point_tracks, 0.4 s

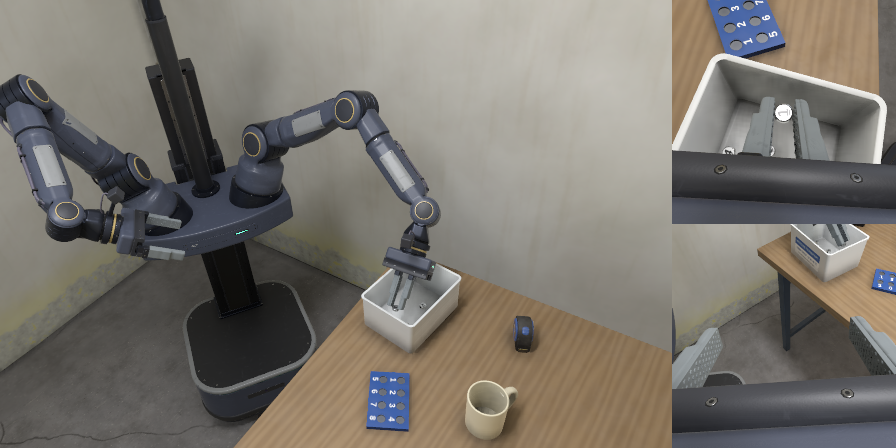R -352 33 1163, 87 18 45, 30 55 -78, 110. L 142 185 1232, -31 95 -2, -85 -27 45, 16. Camera 1036, -8 -77 -63
0: (118.3, 228.5, 1.108)
1: (174.2, 221.8, 1.214)
2: (177.6, 255.4, 1.112)
10: (411.3, 253.1, 1.234)
11: (388.9, 299.3, 1.240)
12: (402.6, 304.4, 1.224)

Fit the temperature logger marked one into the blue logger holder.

0: (118.2, 228.5, 1.108)
1: (174.1, 221.8, 1.213)
2: (177.5, 255.4, 1.112)
10: (401.9, 243.4, 1.217)
11: (391.1, 294.5, 1.199)
12: (399.9, 295.7, 1.193)
